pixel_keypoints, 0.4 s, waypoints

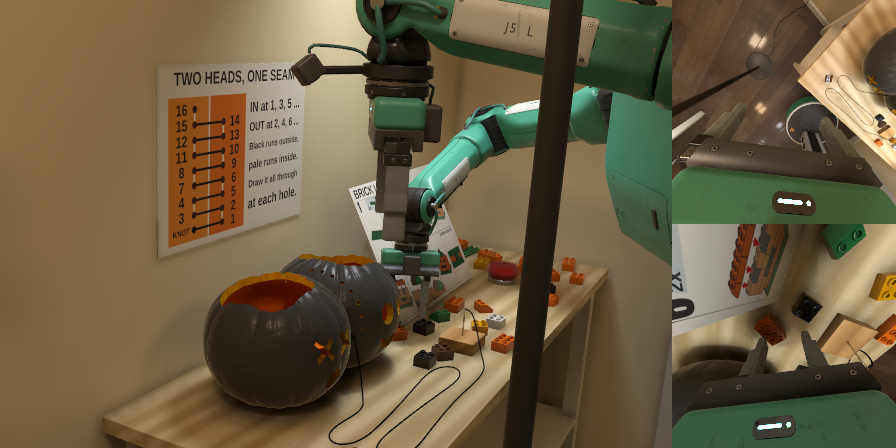R 140 171 1575, -5 100 7, 100 5 3, 50. L 54 -10 822, -5 97 24, -1 -24 97, 110. Base. Camera 1345, 5 -97 -24

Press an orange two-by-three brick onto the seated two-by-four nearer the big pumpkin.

R564539494544628499576624513 L559308500 B500500500
